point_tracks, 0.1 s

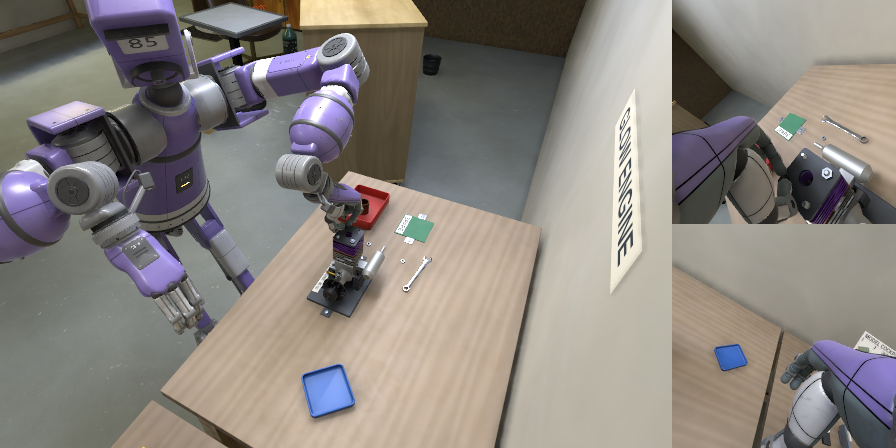R -256 128 654, 0 74 68, 78 42 -46, 69, tips 15 5 125, 21 89 125, 4 89 126, -12 89 122. L 21 8 936, 1 74 68, -75 45 -48, 0, tips 18 -35 107, 19 -56 108, 7 -44 74, -10 -40 66. Base. Camera 796, -1 -74 -68
0: (153.7, 250.9, 0.572)
1: (160.4, 288.5, 0.674)
2: (193.8, 316.4, 0.633)
3: (0.015, 0.005, 0.125)
4: (0.021, 0.089, 0.125)
5: (0.004, 0.089, 0.126)
6: (-0.012, 0.089, 0.122)
10: (344.4, 184.8, 0.854)
11: (340.6, 228.3, 0.931)
12: (347.1, 224.3, 0.940)
13: (0.018, -0.035, 0.107)
14: (0.019, -0.056, 0.108)
15: (0.007, -0.044, 0.074)
16: (-0.010, -0.040, 0.066)
base: (0.000, 0.000, 0.000)

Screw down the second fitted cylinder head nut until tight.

0: (154.0, 250.8, 0.572)
1: (160.6, 288.4, 0.674)
2: (194.0, 316.4, 0.633)
6: (-0.012, 0.088, 0.122)
10: (344.9, 185.0, 0.856)
11: (340.8, 228.0, 0.933)
12: (347.8, 224.7, 0.941)
13: (0.018, -0.038, 0.105)
14: (0.019, -0.053, 0.106)
15: (0.007, -0.044, 0.072)
16: (-0.010, -0.040, 0.064)
